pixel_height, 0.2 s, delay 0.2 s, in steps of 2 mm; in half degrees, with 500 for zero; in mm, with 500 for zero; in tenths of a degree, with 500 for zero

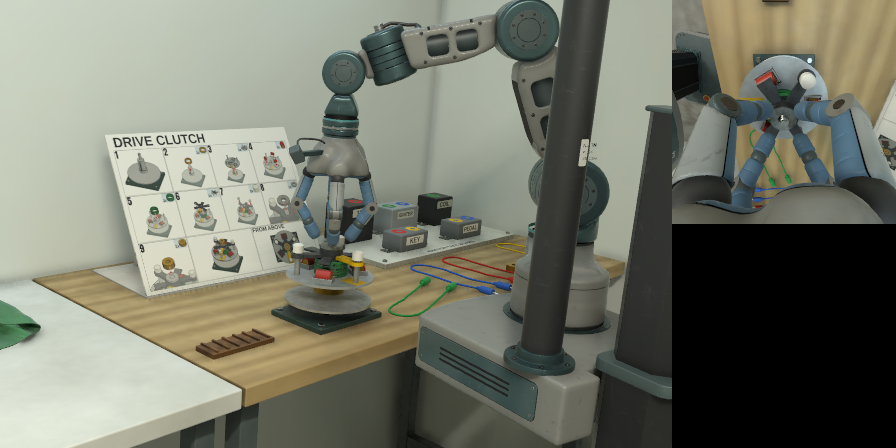R 19 343 1407, 0 100 0, -3 0 100, 41, tips 0 -30 158, 29 0 157, 0 29 158, -29 0 158. Base. Camera 1315, 2 23 97, 100 -7 0

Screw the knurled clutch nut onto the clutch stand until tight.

R358215495504486504498t500500500i499500500m500499500r501500500 B500500500
